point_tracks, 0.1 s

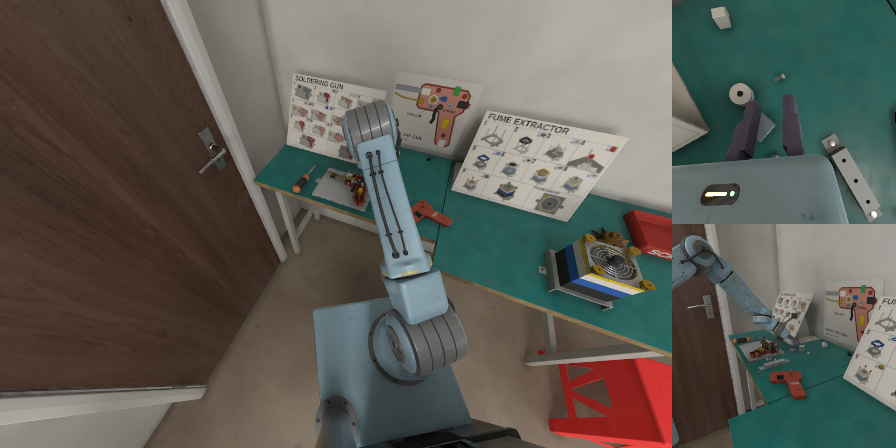R 232 -237 928, 62 -1 79, 70 46 -54, 27. Head -9 55. Camera 688, 0 -57 -82
0: (377.4, 159.9, 0.834)
1: (386.4, 164.1, 0.941)
2: (395.8, 167.8, 0.916)
head: (-0.149, 0.960)

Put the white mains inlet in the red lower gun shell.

0: (386.7, 149.8, 0.858)
1: (391.7, 156.4, 0.971)
2: (401.1, 160.1, 0.948)
